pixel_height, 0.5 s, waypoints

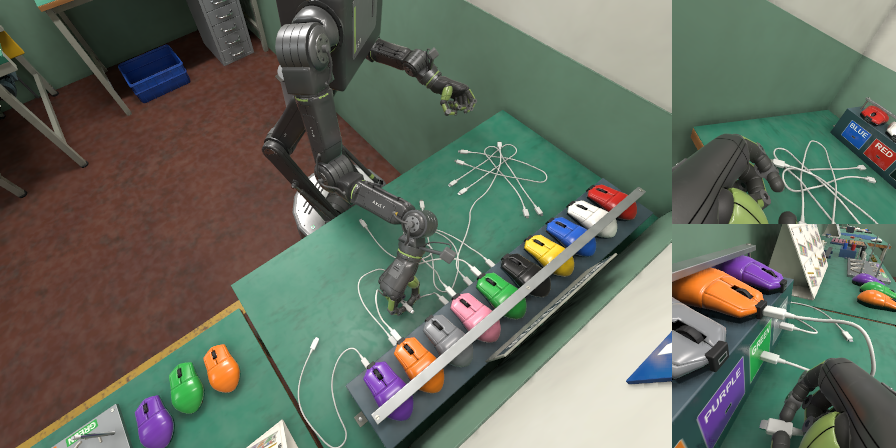R 131 826 210, 27 86 -43, -82 -4 -58, 3, tips 18 33 107, 19 57 109, 7 45 62, -10 42 56, -22 41 51. L 354 759 798, 16 47 -87, -98 0 -18, 10, tips 17 -29 106, 17 -65 108, 6 -43 74, -10 -40 66, -21 -39 59. Base. Camera 855, -5 87 48, 100 5 0

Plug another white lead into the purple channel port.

R407309032499506501497t500507496i501492496m500500500r499501500l500500500 L460115095500500500501t500501500i500500500m500500500r500500500l501500499 B500500500
